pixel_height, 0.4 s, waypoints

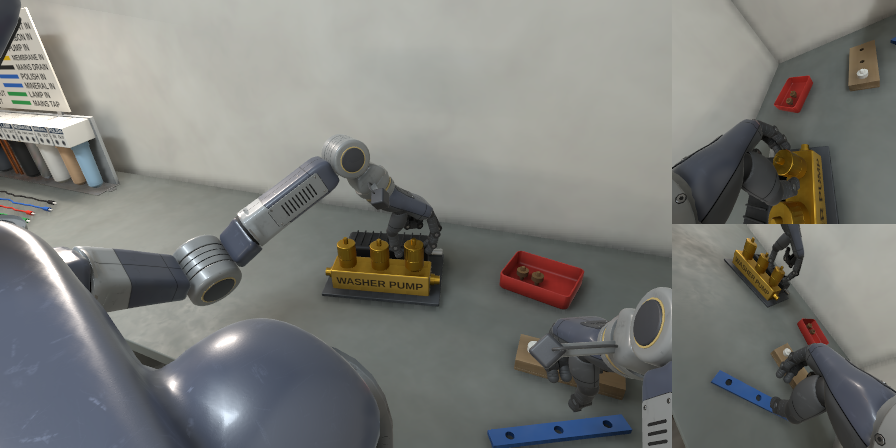R 248 498 374, 0 100 0, 0 0 100, 28, tips 15 26 125, 24 68 126, 7 69 126, -10 41 66, -22 39 59. L 97 486 697, -1 100 0, -98 -1 -22, 42, tips 15 -19 124, 24 -75 125, 6 -75 125, -10 -40 63, -21 -39 57. Base. Camera 594, -6 51 86, 99 11 0

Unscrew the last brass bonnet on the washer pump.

R567386096t500500500i500500500m500500500r500500500l500500500 L413247109499557498487t500490499i499506500m500506500r500500503l500500502 B500500500
